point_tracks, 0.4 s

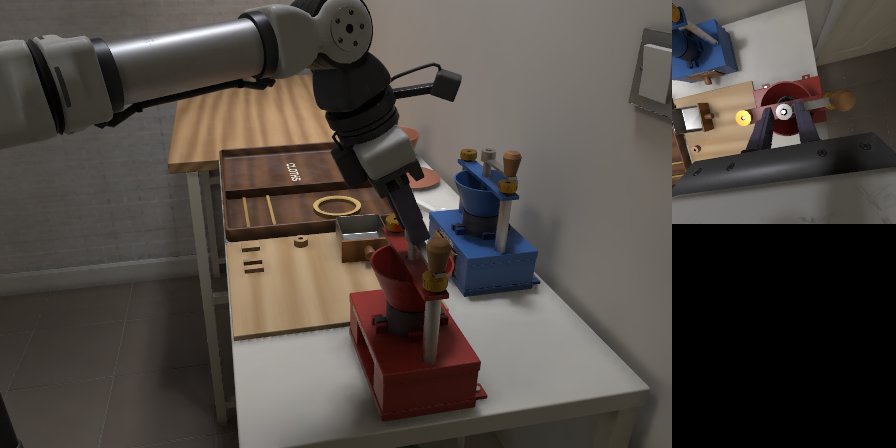R 82 0 638, 40 78 48, 20 43 -88, 30. Camera 1328, -1 -90 -44
0: (368.8, 127.9, 0.581)
1: (403.4, 213.2, 0.660)
2: (417.9, 232.9, 0.616)

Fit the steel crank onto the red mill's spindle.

0: (361.8, 103.3, 0.571)
1: (391.2, 186.1, 0.668)
2: (418.3, 219.5, 0.590)
